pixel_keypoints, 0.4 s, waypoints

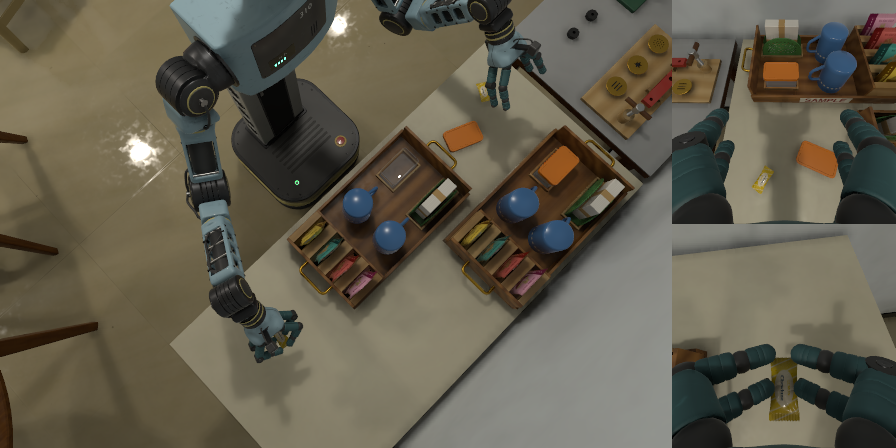R -117 281 1068, 42 62 66, -79 61 -6, 11, tips 19 -14 107, 19 13 107, -19 16 108, -19 -17 108. L 426 -325 1076, 51 59 62, -71 70 -9, 108, tips 19 62 131, 19 -62 131, -19 -62 131, -19 62 132. Base. Camera 2021, -1 -15 -99

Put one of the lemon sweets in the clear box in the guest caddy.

R474592486510605490506620489t500500500i500501500m500496498r500504498 L665228500662318500696266500i500501500m500500500r500500500 B500500500
